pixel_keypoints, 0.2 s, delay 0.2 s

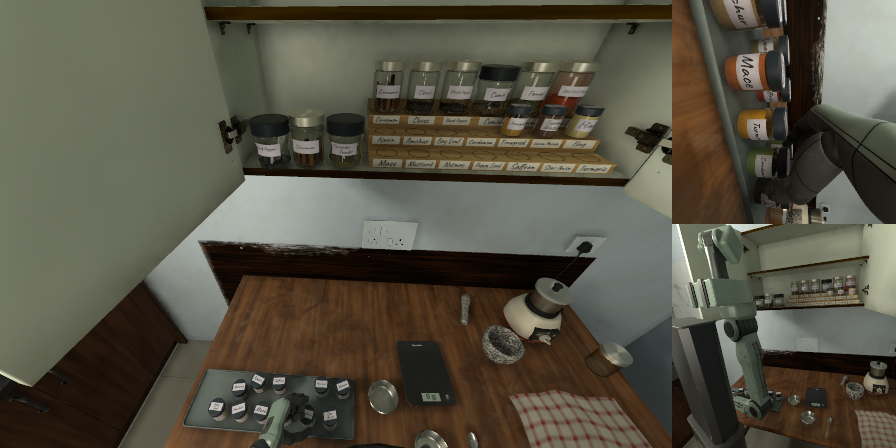R -95 593 771, 73 34 59, -18 -73 65, 40, tips 19 15 149, 19 97 150, 8 52 89, -13 48 80. Base. Head 24 38. Camera 1004, 0 -79 -62

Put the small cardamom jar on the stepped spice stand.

R435789500470797504468768496t500504500i500496500m500500500r500500499 B500500500
